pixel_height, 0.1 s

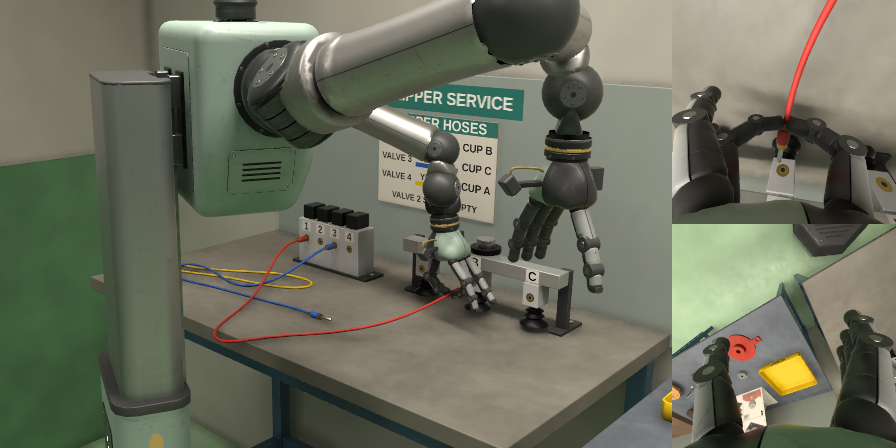R 305 334 1057, 0 100 0, -37 0 93, 126, tips 0 -75 145, 23 74 147, 0 74 147, -23 74 147. L 244 581 1608, 12 99 -5, -70 12 71, 1, tips 0 12 129, 23 -76 145, 0 -7 132, -23 -86 142. Base. Camera 645, 0 25 97, 100 0 0

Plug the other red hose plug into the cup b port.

R558263311500500500500t500500500i500500500m500500500r500500500 L452294065500499500499t500491495i500500500m500515489r500498499 B500500500
